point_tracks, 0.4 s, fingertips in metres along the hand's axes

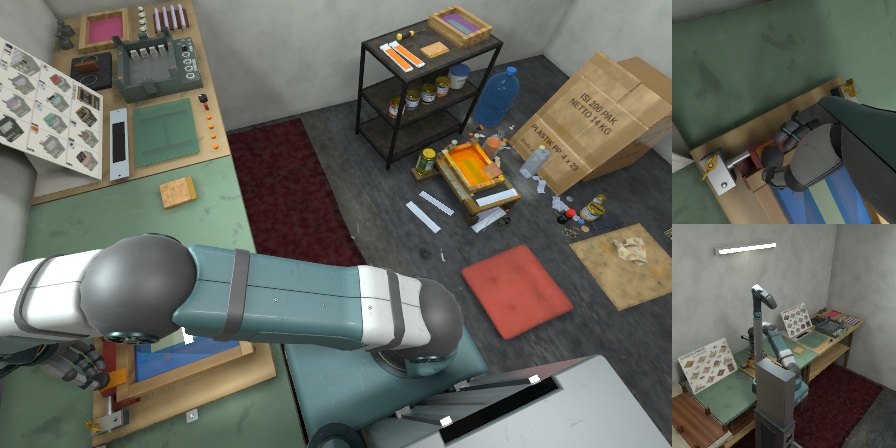R -479 301 621, 41 79 46, -53 -21 82, 35, tips 15 22 124, 24 72 125, 6 72 125. Base. Camera 766, 0 -50 -87
0: (41.7, 337.5, 0.565)
1: (91.0, 383.9, 0.598)
2: (94.0, 366.8, 0.643)
3 thumb: (0.015, 0.022, 0.124)
4 index: (0.024, 0.072, 0.125)
5 middle: (0.006, 0.072, 0.125)
base: (0.000, 0.000, 0.000)

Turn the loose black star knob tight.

0: (6.0, 382.2, 0.529)
1: (95.2, 377.9, 0.603)
2: (83.6, 382.0, 0.629)
3 thumb: (0.015, 0.022, 0.125)
